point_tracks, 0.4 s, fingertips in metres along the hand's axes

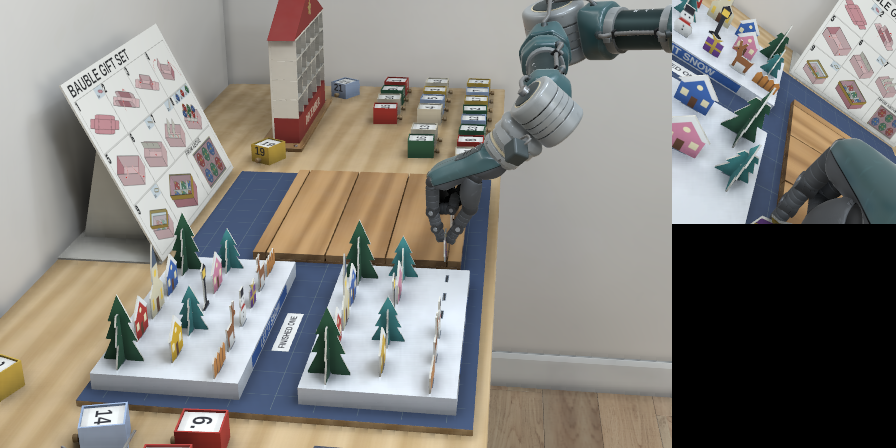R 155 14 1418, -9 90 42, -94 -21 26, 0, tips 15 41 124, 16 53 125, 7 44 66, -10 41 58, -21 40 53. Base. Camera 654, -2 -92 -39
0: (457.3, 152.8, 1.368)
1: (452.5, 234.4, 1.415)
2: (438.6, 231.4, 1.420)
3 thumb: (0.015, 0.041, 0.124)
4 index: (0.016, 0.053, 0.125)
5 middle: (0.007, 0.044, 0.066)
6 ring: (-0.010, 0.041, 0.058)
7 little: (-0.021, 0.040, 0.053)
base: (0.000, 0.000, 0.000)

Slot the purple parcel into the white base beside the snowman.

0: (454.5, 174.6, 1.276)
1: (449.4, 261.0, 1.324)
2: (434.6, 257.7, 1.329)
3 thumb: (0.016, 0.051, 0.120)
4 index: (0.018, 0.044, 0.122)
5 middle: (0.007, 0.045, 0.063)
6 ring: (-0.010, 0.042, 0.057)
7 little: (-0.021, 0.040, 0.052)
